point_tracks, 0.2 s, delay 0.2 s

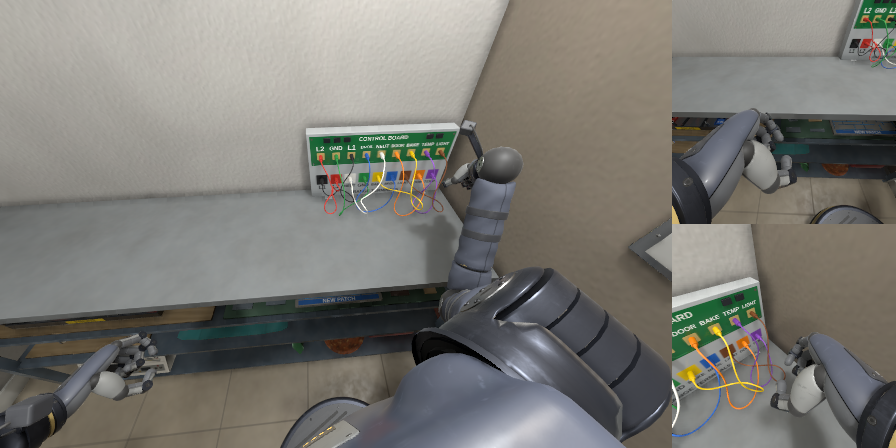R 335 -125 664, -32 23 92, 82 -41 39, 14, tips 18 27 107, 17 67 108, 6 44 75, -10 40 66, -21 39 60. L -355 276 450, 52 40 75, 41 66 -63, 13, tips 17 -27 107, 17 -67 107, 7 -44 74, -10 -40 66, -22 -39 60. Base. Head -34 46. Camera 605, 0 -70 -72
0: (487.7, 160.7, 0.554)
1: (445.5, 182.3, 0.657)
2: (452.7, 178.4, 0.670)
3: (0.018, 0.027, 0.107)
4: (0.017, 0.067, 0.108)
5: (0.006, 0.044, 0.075)
6: (-0.010, 0.040, 0.066)
7: (-0.021, 0.039, 0.060)
10: (73.0, 366.0, 0.360)
11: (156.2, 370.4, 0.440)
12: (157.7, 353.1, 0.461)
13: (0.017, -0.027, 0.107)
14: (0.017, -0.067, 0.107)
15: (0.007, -0.044, 0.074)
16: (-0.010, -0.040, 0.066)
17: (-0.022, -0.039, 0.060)
base: (0.000, 0.000, 0.000)
head: (-0.599, 0.801)

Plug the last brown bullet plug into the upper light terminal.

0: (487.9, 165.0, 0.549)
1: (445.1, 186.2, 0.652)
2: (452.4, 182.1, 0.666)
10: (73.1, 365.9, 0.360)
11: (156.3, 370.4, 0.440)
12: (157.8, 352.9, 0.461)
14: (0.018, -0.067, 0.107)
17: (-0.021, -0.039, 0.059)
